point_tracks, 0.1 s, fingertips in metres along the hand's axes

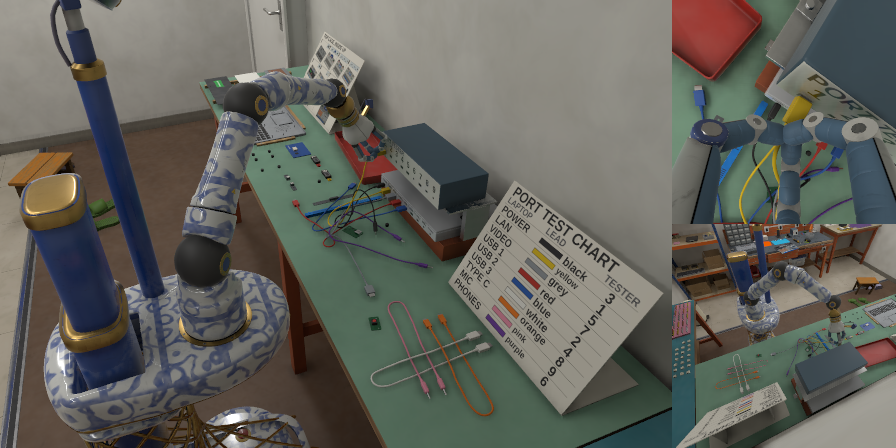R 112 -203 1593, 49 54 68, 44 52 -73, 0, tips 0 -6 133, 7 3 131, -2 9 135. Base. Camera 1722, -3 -82 -57
0: (354.3, 125.7, 1.511)
1: (371.8, 151.7, 1.600)
2: (375.2, 154.6, 1.586)
3 thumb: (0.000, -0.006, 0.133)
4 index: (0.007, 0.003, 0.131)
5 middle: (-0.002, 0.009, 0.135)
base: (0.000, 0.000, 0.000)

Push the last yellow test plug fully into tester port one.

0: (353.6, 125.7, 1.510)
1: (370.2, 151.0, 1.603)
2: (375.4, 155.4, 1.581)
3 thumb: (0.000, 0.010, 0.120)
4 index: (-0.011, -0.007, 0.114)
5 middle: (0.017, -0.010, 0.111)
